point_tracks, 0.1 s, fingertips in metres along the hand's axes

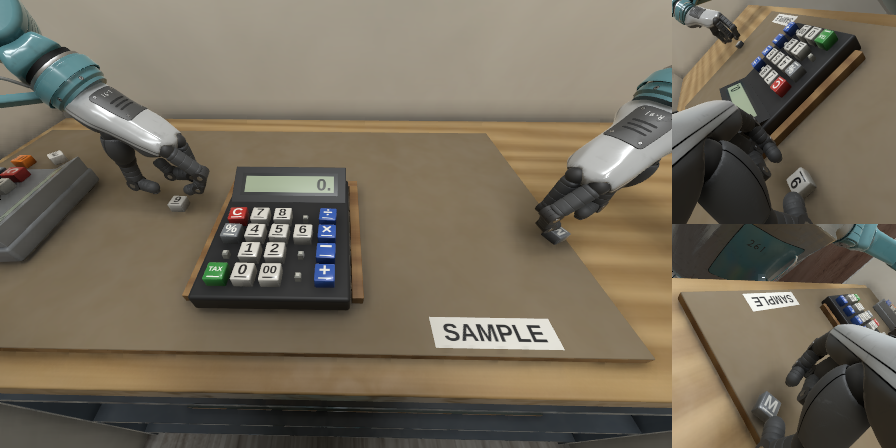R 278 1 327, 0 69 73, -92 28 -26, 21, tips 17 21 106, 17 72 107, 6 44 74. L -222 -41 366, 0 69 73, -100 -6 6, 21, tips 17 -22 106, 17 -72 107, 6 -44 74. Base. Head 11 47. Camera 1133, 0 -68 -73
0: (641.5, 133.0, 0.240)
1: (571.1, 218.8, 0.333)
2: (547.7, 228.2, 0.322)
3 thumb: (0.017, 0.021, 0.106)
4 index: (0.017, 0.072, 0.107)
5 middle: (0.006, 0.044, 0.074)
10: (125.0, 106.3, 0.279)
11: (160.8, 192.7, 0.368)
12: (189.1, 194.3, 0.365)
13 thumb: (0.017, -0.022, 0.106)
14 index: (0.017, -0.072, 0.107)
15 middle: (0.006, -0.044, 0.074)
base: (0.000, 0.000, 0.000)
head: (0.194, 0.818)

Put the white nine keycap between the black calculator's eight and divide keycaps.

0: (641.4, 132.8, 0.240)
1: (571.1, 218.7, 0.333)
2: (547.7, 228.0, 0.322)
10: (124.6, 106.3, 0.279)
11: (159.9, 193.3, 0.367)
12: (189.3, 193.8, 0.366)
13 thumb: (0.016, -0.022, 0.107)
15 middle: (0.006, -0.043, 0.074)
